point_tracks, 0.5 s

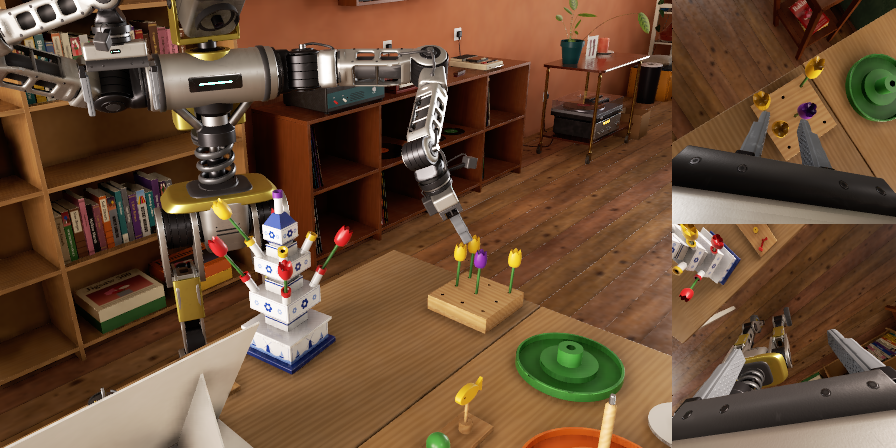R -411 -230 1225, 3 92 40, -94 16 -29, 110. L 280 19 1376, 51 79 34, 0 40 -92, 38. Base. Camera 1505, -3 -92 -40
0: (112.9, 41.3, 1.177)
1: (157.8, 101.5, 1.245)
2: (88.2, 108.5, 1.206)
10: (438.2, 187.2, 1.335)
11: (465.5, 237.2, 1.349)
12: (460.7, 226.4, 1.402)
base: (0.000, 0.000, 0.000)

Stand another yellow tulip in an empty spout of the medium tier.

10: (437.0, 205.1, 1.352)
11: (464.0, 254.3, 1.366)
12: (459.3, 243.0, 1.419)
